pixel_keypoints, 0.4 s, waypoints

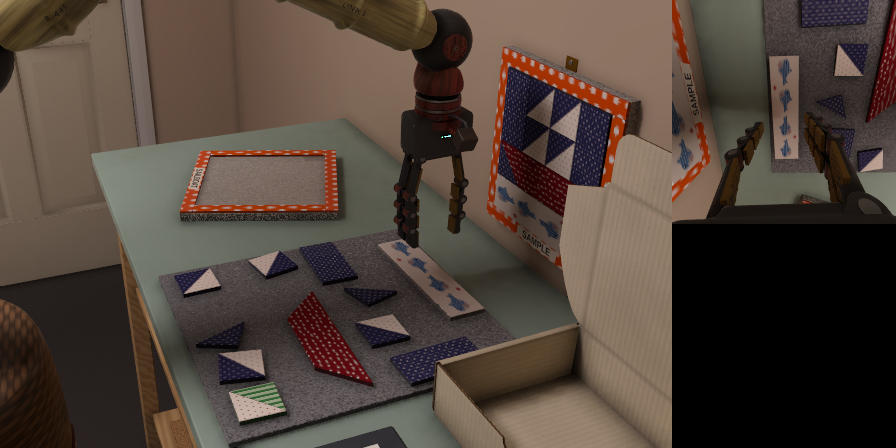R 143 2 1199, 1 89 46, -91 20 -36, 66. Base. Camera 653, 0 -89 -46

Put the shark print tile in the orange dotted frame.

R594454526614551524566569525 B500500500
